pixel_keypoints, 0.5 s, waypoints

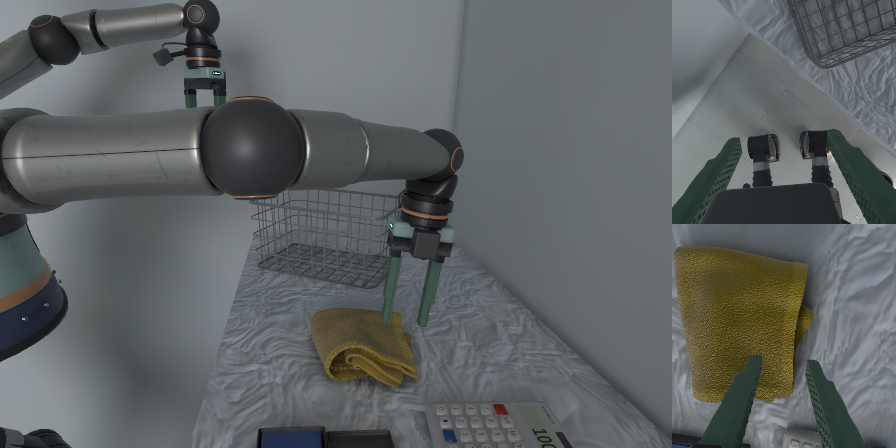R 98 129 655, -14 96 25, 99 12 7, 41. L -259 -167 924, -3 96 26, 76 19 -62, 80. Camera 361, 3 -96 -26

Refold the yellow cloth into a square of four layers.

R591542485550656483588666486 L368281500
